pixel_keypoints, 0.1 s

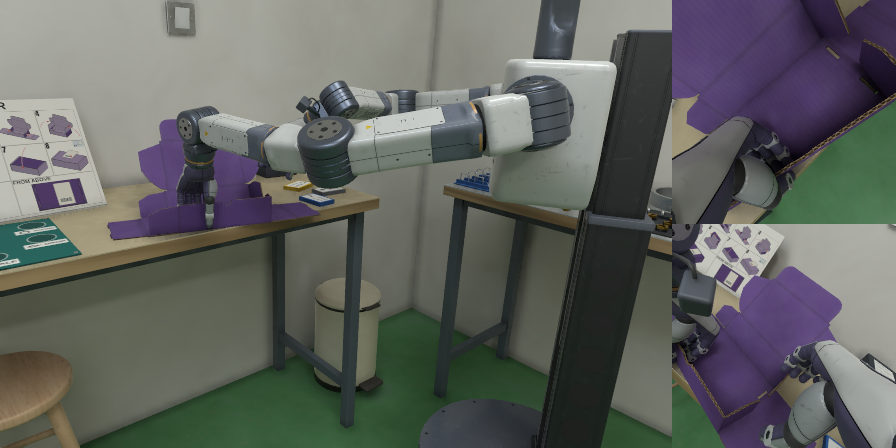R -144 -134 1202, -31 92 25, -80 -39 45, 70, tips 15 4 125, 22 89 126, 4 89 125, -13 89 122, -28 91 108. L -284 -2 1115, 13 99 -1, 44 -6 -89, 0, tips 15 -41 121, 21 -55 122, 5 -57 122, -12 -63 120, -28 -59 109. Camera 1186, 3 -95 -31

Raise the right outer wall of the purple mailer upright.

R459350498458431502432412499t500500500i500500500m500500500r500500500l500500500 L366429502373508498372508503t502482492i500507498m499501499r500500500l501500500
